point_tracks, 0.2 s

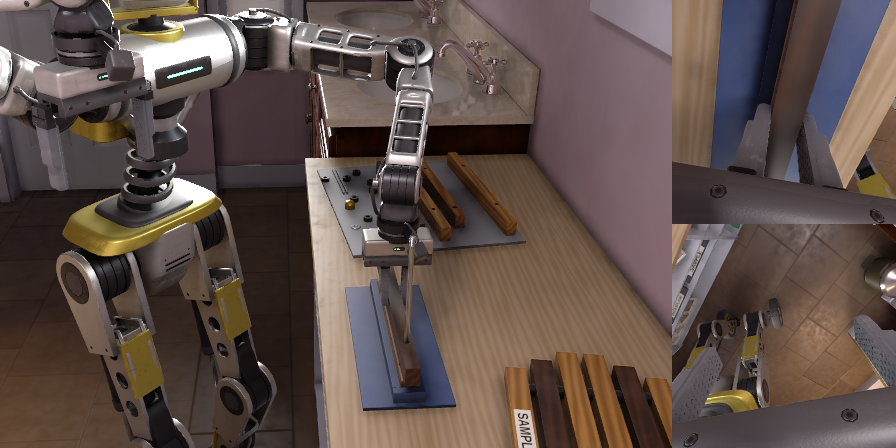R -270 -72 884, -1 89 46, -62 35 -70, 110. L 99 124 1299, -1 89 46, -100 2 -7, 22. Base. Camera 778, 1 -89 -46
0: (88.1, 59.2, 0.830)
1: (147.2, 145.4, 0.930)
2: (53.6, 178.8, 0.839)
10: (396.4, 233.5, 1.244)
11: (380.9, 295.9, 1.298)
12: (405.3, 295.1, 1.301)
base: (0.000, 0.000, 0.000)

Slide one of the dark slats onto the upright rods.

0: (88.3, 59.3, 0.830)
1: (147.3, 145.5, 0.930)
2: (53.8, 178.9, 0.839)
10: (396.0, 233.8, 1.246)
11: (377.0, 296.2, 1.299)
12: (408.4, 295.3, 1.302)
